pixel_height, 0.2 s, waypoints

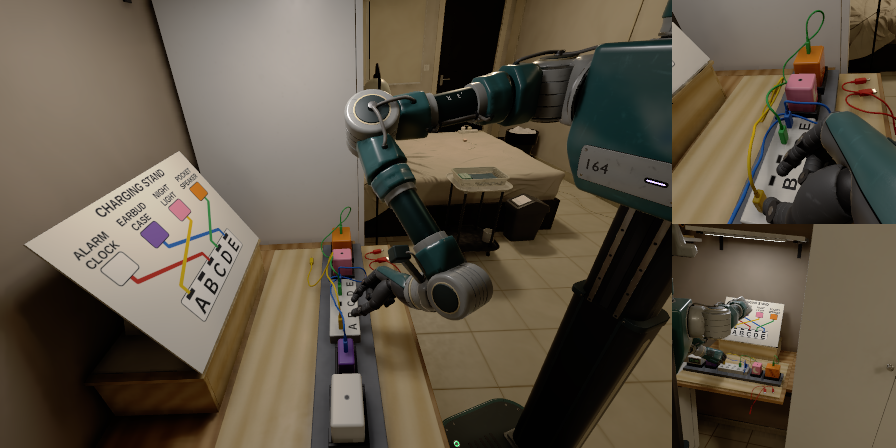R 20 435 449, -72 69 2, 3 1 100, 11, tips 15 28 125, 15 65 126, 7 43 74, -10 40 66, -22 39 59. Base. Camera 556, -2 49 87, 100 5 0

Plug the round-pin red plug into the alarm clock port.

R363289138491505480502t500499500i500501500m500500500l500500500 B500500500
